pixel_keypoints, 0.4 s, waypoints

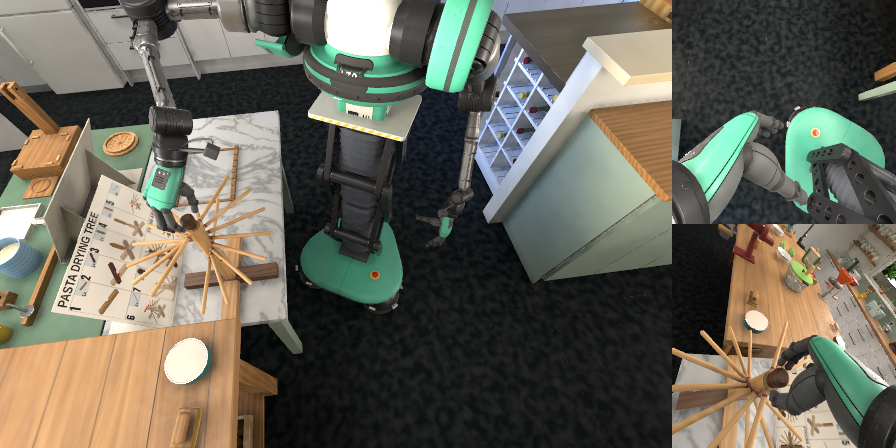R -351 -15 725, 2 52 85, -40 78 -47, 40, tips 15 19 124, 24 74 125, 7 75 126, -10 41 64, -22 40 58. L 349 28 1222, -59 13 80, -40 -90 -16, 96, tips 15 12 123, 21 -106 124, 4 -106 125, -13 -107 122, -28 -104 102. Base. Camera 1718, -3 -53 -85

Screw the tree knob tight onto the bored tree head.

R324440501351472505350506496t500500500i500500500m500500500r500499501l501499502 L613504500t500500500i500500500m500500500 B500500500
